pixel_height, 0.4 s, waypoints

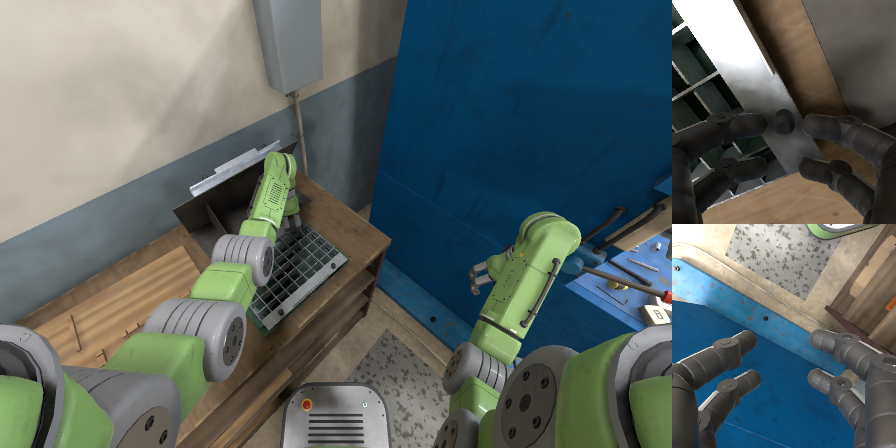R 419 670 286, 0 100 0, -97 0 22, 40, tips 18 -28 146, 18 28 147, -18 28 147, -18 -28 147. L -151 731 548, 0 100 -1, -26 1 96, 23, tips 18 20 131, 18 -19 131, -18 -20 130, -18 20 130. Base. Head 0 53. Camera 778, 0 80 60, 100 -1 0

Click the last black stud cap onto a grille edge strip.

R487286107500500501501t500500501i500500500m500500500r500500500 L290220059501501501501t500501500i500500500m500500500r500500500 B500500500
